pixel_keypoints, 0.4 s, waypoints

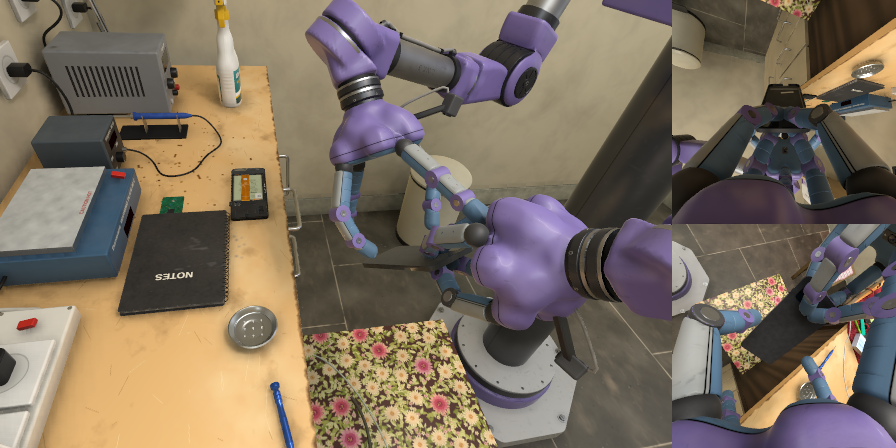R 91 11 548, 30 95 12, -84 32 -44, 92, tips 0 -56 179, 146 0 158, 0 56 179, -146 0 157. L 132 40 496, -45 4 89, -38 90 -23, 3, tips 0 11 178, 11 0 179, 0 -11 179, -11 0 179. Camera 1264, 8 -72 -68

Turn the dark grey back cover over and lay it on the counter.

R542406508597507505536550503t500500500i500500500m500501500r500500500 L685552500600555501604536499t500489493i483500489m500518489r518500489
